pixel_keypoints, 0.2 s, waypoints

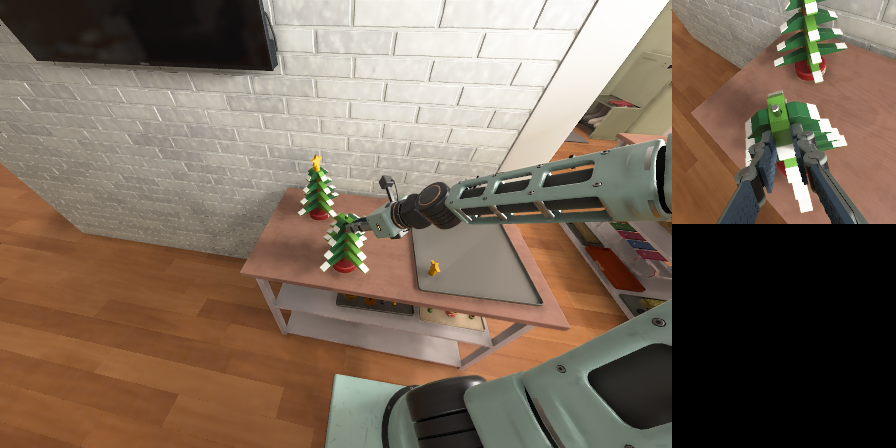R 58 4 653, -48 13 87, 73 -49 48, 20. Base. Camera 687, 0 -71 -71

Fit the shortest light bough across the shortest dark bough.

R545491500511509492525493508 B500500500
